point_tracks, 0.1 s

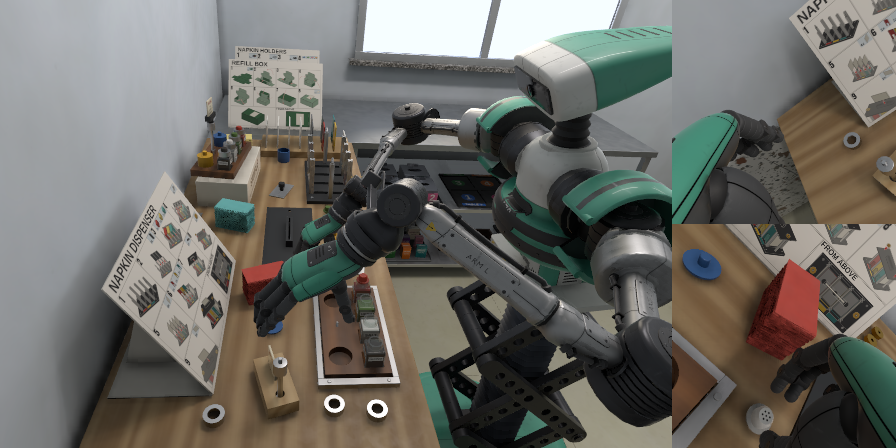R -51 102 1155, -6 84 53, -97 8 -24, 33, tips 15 22 124, 24 71 126, 6 71 126, -10 40 66, -22 39 59. L -40 128 636, -7 84 53, 99 2 10, 96, tips 15 12 123, 21 -106 124, 4 -106 125, -13 -107 122, -28 -104 102. Base. Camera 751, 7 -85 -53
0: (316.8, 223.5, 1.091)
1: (325.0, 262.3, 1.162)
2: (304.5, 264.4, 1.149)
3: (0.015, 0.022, 0.124)
4: (0.024, 0.071, 0.126)
5: (0.006, 0.071, 0.126)
6: (-0.010, 0.040, 0.066)
7: (-0.022, 0.039, 0.059)
10: (309.5, 244.7, 0.572)
11: (347.2, 314.7, 0.642)
12: (264.1, 315.0, 0.630)
13: (0.015, 0.012, 0.123)
14: (0.021, -0.106, 0.124)
15: (0.004, -0.106, 0.125)
16: (-0.013, -0.107, 0.122)
17: (-0.028, -0.104, 0.102)
base: (0.000, 0.000, 0.000)

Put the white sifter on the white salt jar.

0: (316.4, 228.2, 1.098)
1: (323.4, 266.8, 1.167)
2: (304.5, 268.7, 1.155)
3: (0.015, 0.025, 0.124)
4: (0.023, 0.068, 0.126)
5: (0.006, 0.068, 0.126)
10: (309.6, 244.6, 0.571)
11: (347.3, 314.6, 0.642)
12: (264.2, 315.0, 0.630)
